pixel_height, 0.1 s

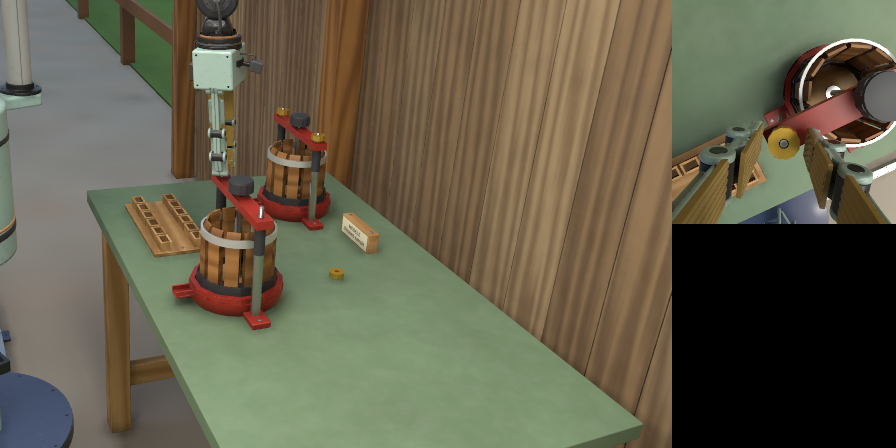R -186 568 1570, 7 100 -1, -12 0 -99, 46. Base. Camera 832, 4 40 91, 100 -9 0

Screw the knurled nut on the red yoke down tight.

R223159263500470501500 B500500500
